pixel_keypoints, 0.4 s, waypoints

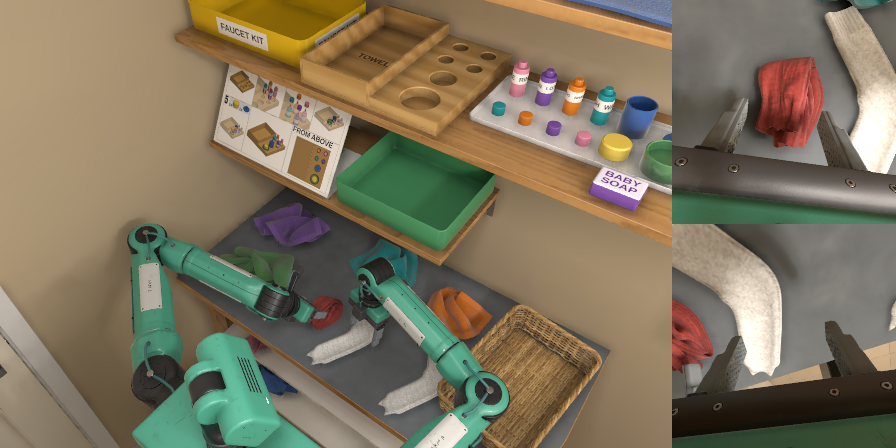R 76 285 1506, -11 77 63, 61 55 -57, 79. L -67 235 1594, 45 19 87, 75 45 -48, 70. Base. Camera 1362, -4 -70 -71

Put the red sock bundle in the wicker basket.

R534611500 L457591492484623492460600491 B500500500
